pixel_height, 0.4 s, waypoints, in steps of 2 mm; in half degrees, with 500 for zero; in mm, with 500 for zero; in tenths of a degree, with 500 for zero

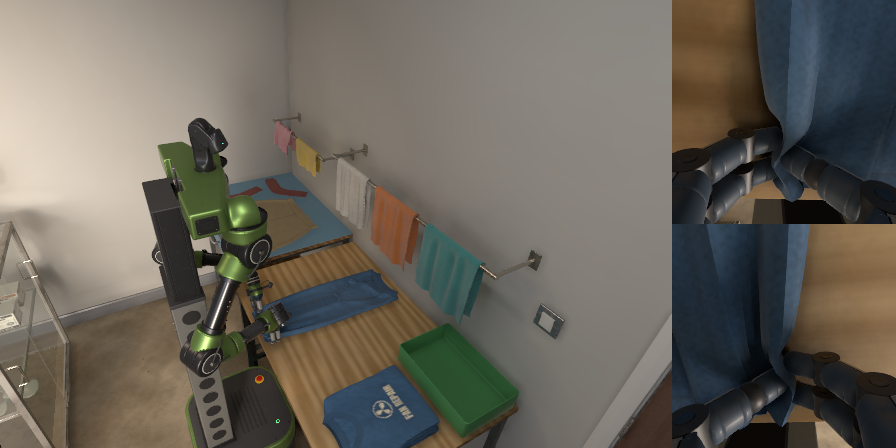R -237 1335 1172, -3 100 7, 48 7 -87, 0, tips 0 -6 141, 12 8 144, -12 7 144. L -326 1335 1336, 4 100 -6, 48 -7 -87, 0, tips 0 6 140, 12 -9 144, -12 -9 144. Base. Camera 1349, 1 54 84, 100 -3 0

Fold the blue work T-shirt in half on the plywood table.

R272336010500500500500t500522486i500481491m500481490 L258308010500500500500t500480488i500519490m500520490 B500500500
